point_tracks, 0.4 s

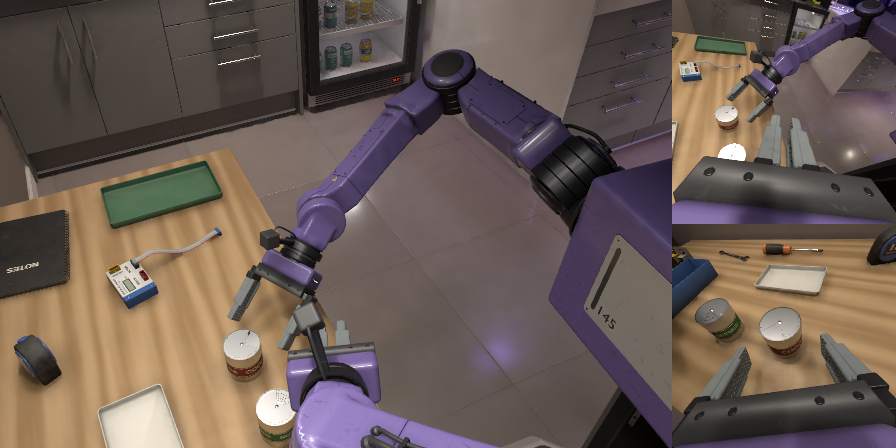R -123 169 951, -47 88 -12, -82 -38 42, 94. L -5 138 719, -2 -26 96, 99 -11 -1, 13. Camera 829, 0 -73 -68
0: (294.6, 261.5, 0.965)
1: (287.2, 342.9, 0.927)
2: (233.4, 310.9, 0.975)
10: (333.1, 386.9, 0.603)
11: (344.6, 333.4, 0.719)
12: (317.9, 336.3, 0.719)

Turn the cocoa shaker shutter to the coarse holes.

0: (281.7, 286.8, 0.960)
1: (273.5, 369.7, 0.922)
2: (220.3, 336.0, 0.969)
10: (333.1, 387.0, 0.603)
11: (344.7, 333.5, 0.719)
12: (318.0, 336.4, 0.719)
